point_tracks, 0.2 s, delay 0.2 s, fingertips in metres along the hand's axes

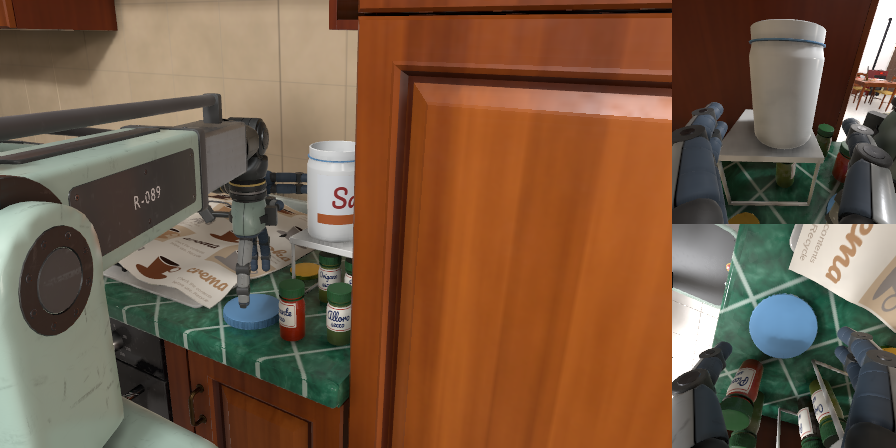R -144 95 888, -1 94 34, 5 -34 94, 118, tips 0 -68 146, 12 66 147, -12 67 147. L -64 -54 946, 85 20 -48, -52 29 -80, 126, tips 0 75 145, 12 -74 146, -12 -73 147. Camera 461, 1 -94 -34
0: (248.1, 212.2, 0.848)
1: (242.8, 297.2, 0.824)
2: (258.9, 262.0, 0.953)
3 thumb: (0.000, -0.068, 0.146)
4 index: (0.012, 0.066, 0.147)
5 middle: (-0.012, 0.067, 0.147)
10: (249.7, 182.7, 1.004)
11: (275.9, 203.6, 0.887)
12: (321.9, 184.3, 1.005)
13 thumb: (0.000, 0.075, 0.145)
14 index: (0.012, -0.074, 0.146)
15 middle: (-0.012, -0.073, 0.147)

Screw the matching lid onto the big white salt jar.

0: (249.5, 239.4, 0.863)
1: (244.8, 322.6, 0.842)
2: (259.7, 286.1, 0.966)
3 thumb: (0.000, -0.063, 0.146)
4 index: (0.012, 0.062, 0.147)
5 middle: (-0.012, 0.062, 0.147)
10: (280.2, 191.5, 0.969)
11: (311.8, 214.4, 0.852)
12: (355.0, 193.1, 0.970)
13 thumb: (0.000, 0.070, 0.145)
14 index: (0.012, -0.069, 0.146)
15 middle: (-0.012, -0.069, 0.146)
